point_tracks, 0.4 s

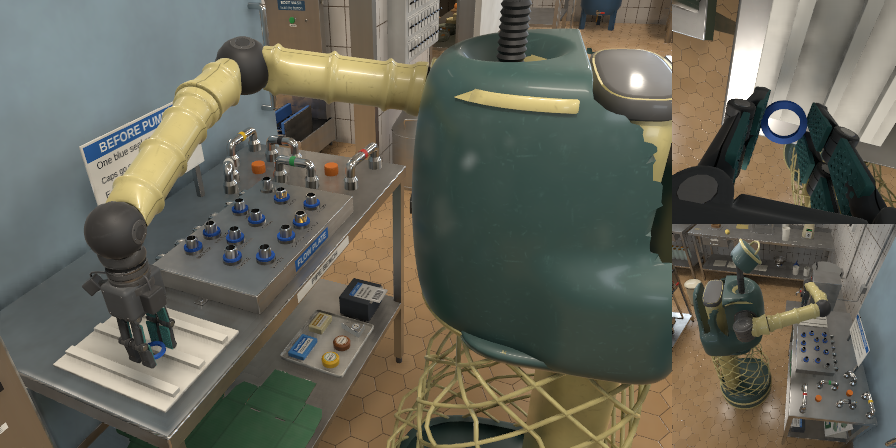R -314 207 960, 6 86 51, 46 -48 75, 38. Base. Camera 750, -6 -86 -51
0: (133.1, 288.3, 0.899)
1: (138.4, 355.6, 0.939)
2: (162.2, 333.8, 0.982)
base: (0.000, 0.000, 0.000)

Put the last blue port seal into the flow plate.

0: (152.0, 243.9, 0.953)
1: (156.9, 308.8, 0.994)
2: (177.5, 291.1, 1.035)
